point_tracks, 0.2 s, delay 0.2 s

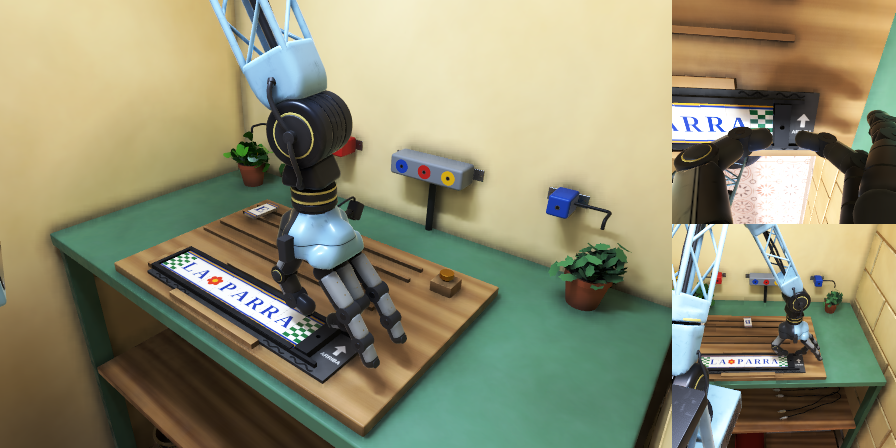R -22 135 714, 3 91 41, 77 24 -59, 27, tips 0 -27 158, 30 111 167, 0 24 161, -30 110 168. Camera 1330, 1 -89 -45
0: (316.0, 242.4, 0.664)
1: (308.1, 310.8, 0.728)
2: (332.6, 322.4, 0.700)
3: (0.000, -0.027, 0.158)
4: (0.030, 0.111, 0.167)
5: (0.000, 0.024, 0.161)
6: (-0.030, 0.110, 0.168)

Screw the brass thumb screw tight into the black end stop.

0: (320.5, 231.1, 0.664)
1: (311.4, 300.2, 0.729)
2: (337.5, 312.0, 0.699)
3: (0.000, -0.028, 0.158)
4: (0.030, 0.124, 0.157)
5: (0.000, 0.026, 0.160)
6: (-0.030, 0.124, 0.157)
